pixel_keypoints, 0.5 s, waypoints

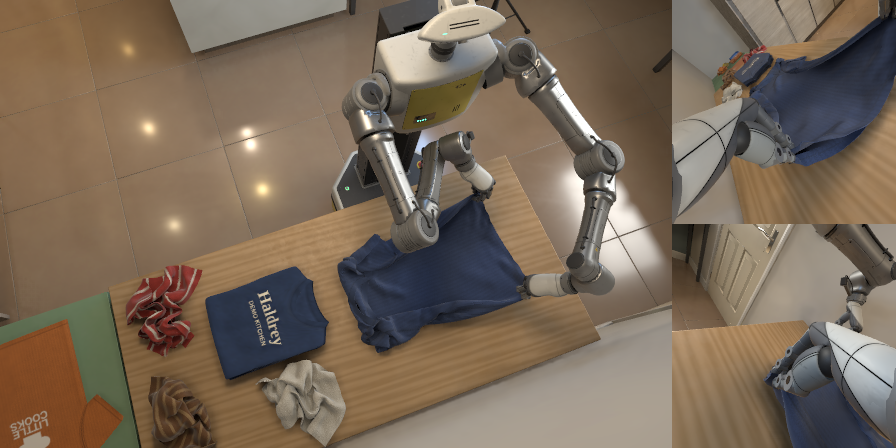R 478 -106 1653, 11 42 90, 77 54 -34, 0, tips 17 39 135, 27 53 135, 7 56 137, -11 51 132. L 601 201 1545, 0 33 94, 100 0 0, 0, tips 17 -41 136, 24 -56 136, 6 -58 136, -11 -51 131. Base. Camera 2459, 0 -33 -94

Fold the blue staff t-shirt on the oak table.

R649408480642434481648437482t503527490i495487494m499490495r500500500 L716590468703602470697603470t504472489i497516494m500509495 B500500500
